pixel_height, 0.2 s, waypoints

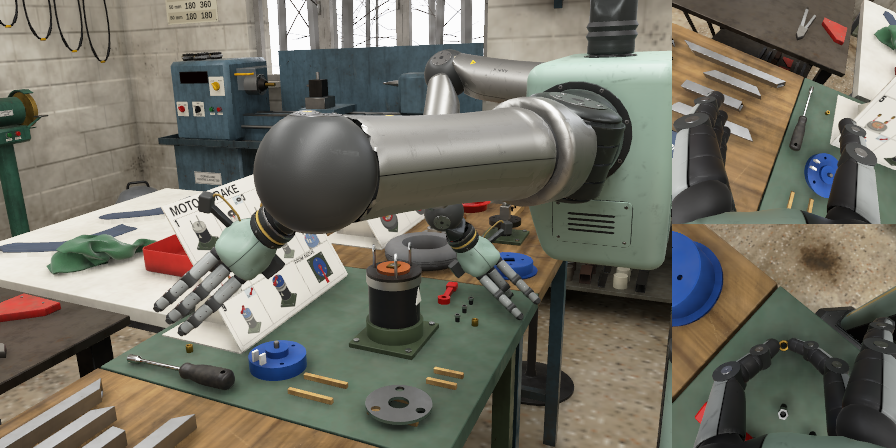R 323 526 1229, 55 82 17, 29 0 -96, 8, tips 0 -14 145, 23 96 135, 0 12 146, -23 99 133. L -218 340 858, -75 62 23, 20 -12 97, 126, tips 0 76 145, 23 -74 147, 0 -74 147, -23 -74 147. Base. Camera 543, -1 28 96, 100 5 0

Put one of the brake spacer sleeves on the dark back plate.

R501285032499500500492t500505498i500497503m500493498r500494505 L196287204
